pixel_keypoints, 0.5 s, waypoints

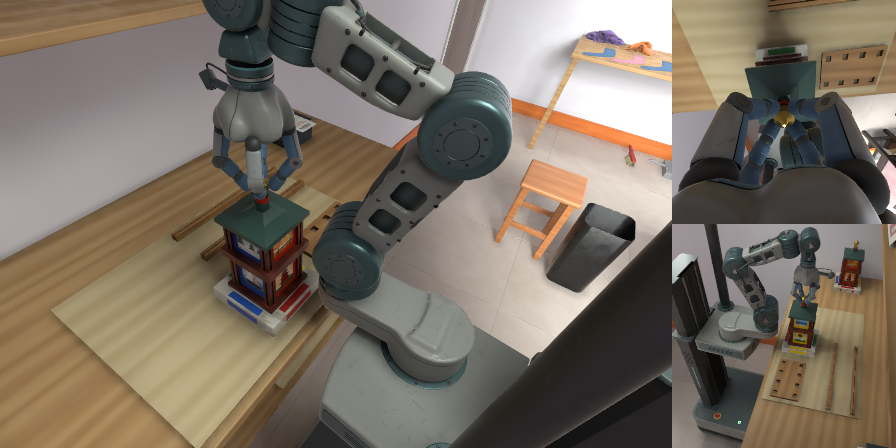R -121 -68 573, -7 72 69, 99 -1 12, 22, tips 0 -20 157, 21 0 157, 0 21 157, -20 0 157. Base. Camera 655, 8 -72 -68

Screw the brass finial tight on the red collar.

R418329499409435496439433501t500495500i505500500m500505500r495500500 B500500500
